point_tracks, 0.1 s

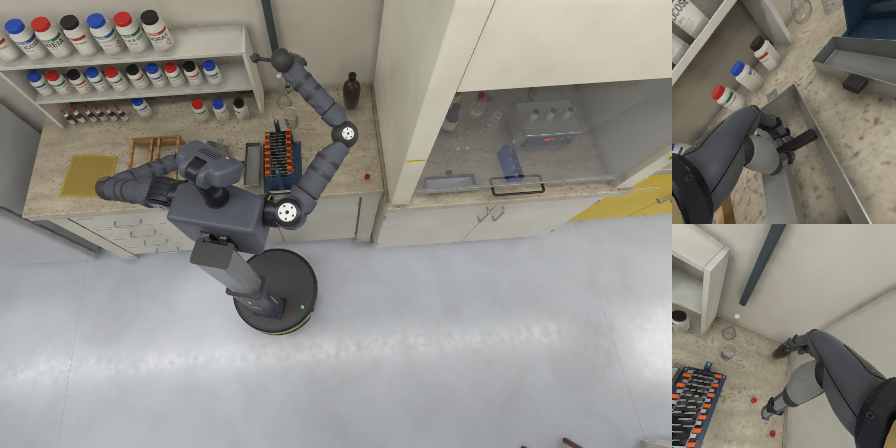R -168 -556 1432, 1 36 93, 18 -92 35, 96, tips 15 -12 123, 21 106 124, 4 106 125, -13 107 122, -28 104 102. L -630 -304 1859, 0 36 93, -25 90 -35, 9, tips 15 -34 124, 24 -58 125, 7 -59 125, -9 -40 60, -21 -39 54. Base. Camera 1690, -1 -36 -93
0: (286.8, 52.3, 1.320)
1: (287.4, 89.0, 1.412)
2: (294.1, 65.1, 1.453)
3: (0.015, -0.012, 0.123)
4: (0.021, 0.106, 0.124)
5: (0.004, 0.106, 0.125)
6: (-0.013, 0.107, 0.122)
7: (-0.028, 0.104, 0.102)
10: (199.2, 148.3, 1.747)
11: (206.3, 164.1, 1.854)
12: (208.5, 159.0, 1.864)
13: (0.015, -0.034, 0.124)
14: (0.024, -0.058, 0.125)
15: (0.007, -0.059, 0.125)
16: (-0.009, -0.040, 0.060)
17: (-0.021, -0.039, 0.054)
base: (0.000, 0.000, 0.000)

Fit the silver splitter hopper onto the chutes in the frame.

0: (286.9, 52.4, 1.319)
1: (287.5, 89.1, 1.411)
2: (294.2, 65.2, 1.452)
10: (197.6, 144.7, 1.721)
11: (205.3, 160.0, 1.829)
12: (206.8, 156.6, 1.836)
13: (0.016, -0.047, 0.120)
14: (0.023, -0.050, 0.123)
15: (0.006, -0.053, 0.123)
16: (-0.009, -0.041, 0.057)
17: (-0.021, -0.040, 0.053)
